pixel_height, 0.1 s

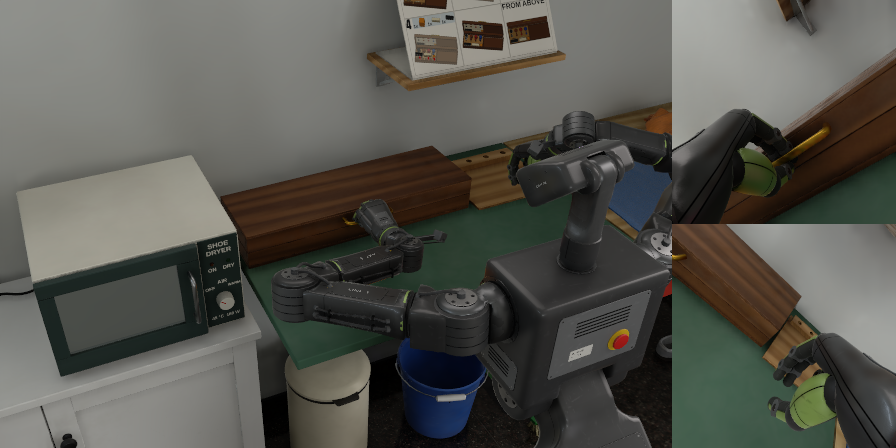R 438 906 1488, -4 100 5, -52 -6 85, 19, tips 15 29 124, 23 64 125, 6 64 125, -10 40 66, -21 39 59. L 73 992 1457, -31 66 68, 28 75 -60, 0, tips 15 -44 122, 24 -54 125, 6 -52 124, -11 -43 56, -22 -42 51. Base. Camera 1056, 0 57 82, 100 0 0

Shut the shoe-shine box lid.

R521182151500500500501t500500500i500500500m500499500r500500500l501500500 L367221062499500500500t501489496i498510496m500504498r500500500l501501501 B500500500
